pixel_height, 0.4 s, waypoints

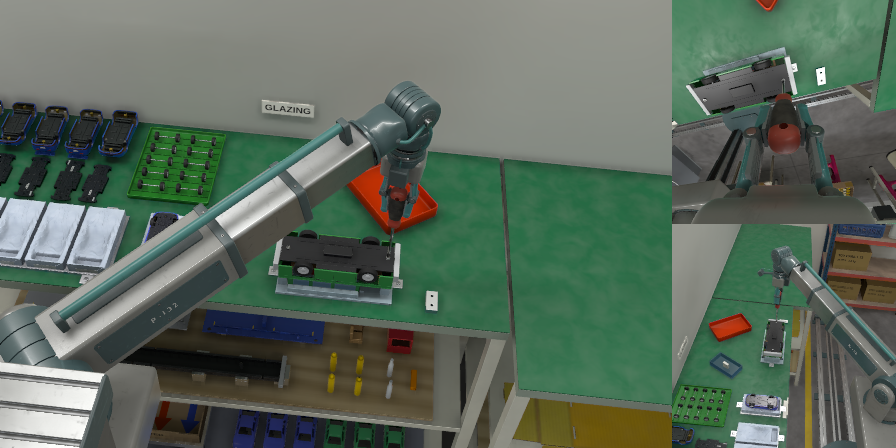R 171 1106 1046, 0 100 0, 95 0 -30, 28. Base. Camera 1337, 4 74 67, 100 -5 0

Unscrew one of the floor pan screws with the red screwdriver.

R394204229500381500495
